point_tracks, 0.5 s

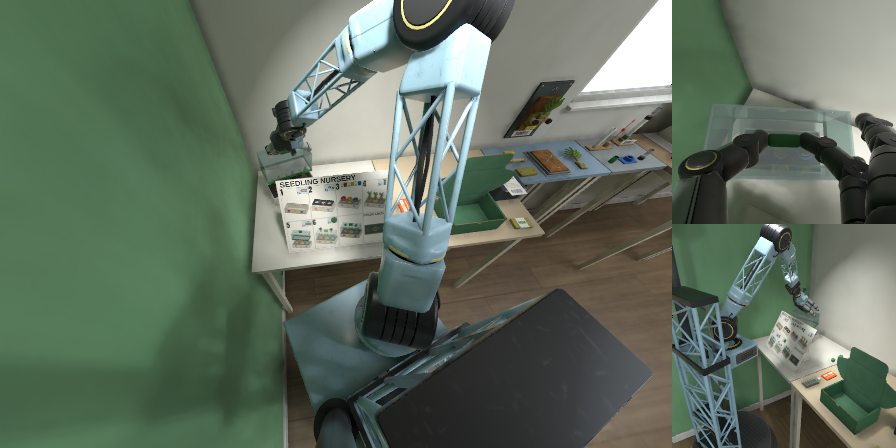R -210 -305 931, -29 -1 96, 88 -39 26, 34, tips 0 -30 175, 30 94 176, 0 28 178, -30 98 175. Base. Camera 843, 0 -57 -82
0: (285.7, 137.6, 0.816)
1: (277.0, 149.9, 0.924)
2: (289.6, 145.8, 0.938)
3: (0.000, -0.030, 0.175)
4: (0.030, 0.094, 0.176)
5: (0.000, 0.028, 0.178)
6: (-0.030, 0.098, 0.175)
base: (0.000, 0.000, 0.000)

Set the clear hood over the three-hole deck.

0: (286.0, 138.7, 0.819)
1: (279.0, 150.3, 0.929)
2: (288.2, 147.3, 0.939)
3: (0.000, -0.018, 0.172)
5: (0.000, 0.008, 0.171)
6: (-0.030, 0.095, 0.176)
